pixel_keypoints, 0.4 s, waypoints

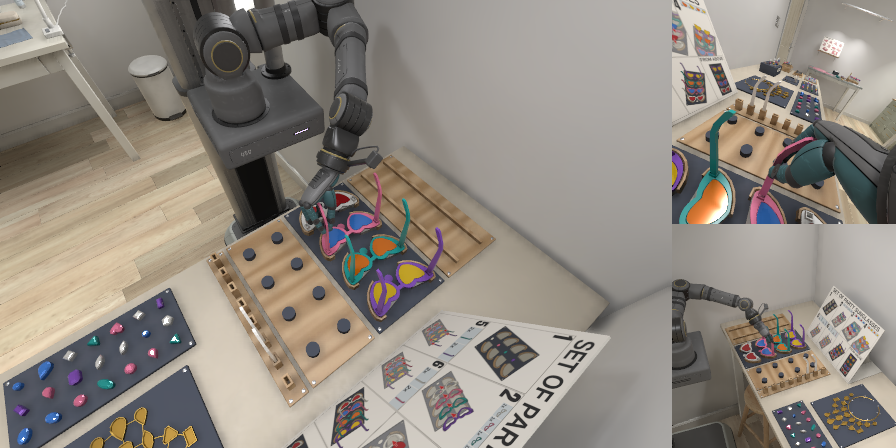R -22 8 610, 20 84 51, -87 39 -30, 0, tips 13 31 105, 14 44 106, 5 38 55. Base. Camera 1434, -2 -57 -82

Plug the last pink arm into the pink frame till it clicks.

R473424509492503507484509507t501505498i501494498m500500500 B500500500
